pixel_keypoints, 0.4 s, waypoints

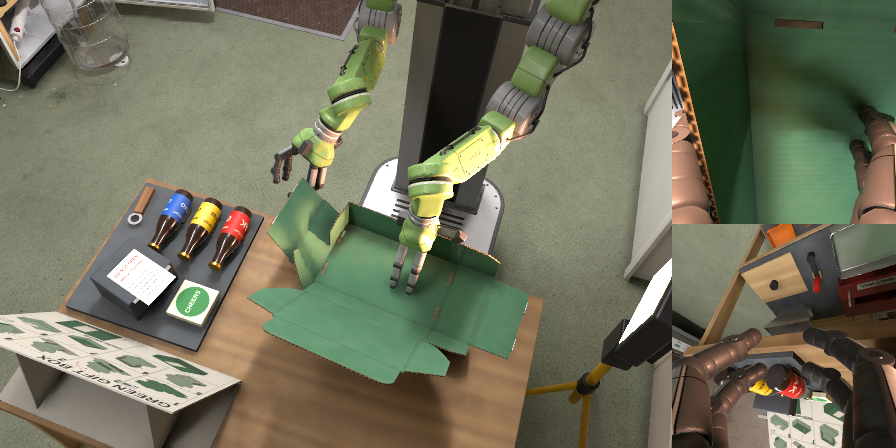R -105 -88 1393, -53 69 49, 67 70 -26, 36, tips 19 -27 146, 18 25 145, -18 25 145, -18 -25 145. L 168 76 1324, -2 60 80, -41 72 -55, 126, tips 18 74 146, 18 -73 147, -18 -74 146, -18 74 146. Base. Camera 1910, -1 -56 -83

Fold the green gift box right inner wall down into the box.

R473362451454431456475442460t500501501i500501501m500506503r500500501 L582507507566590513588517504t499493503i500500500m500501501r500490503 B500500500
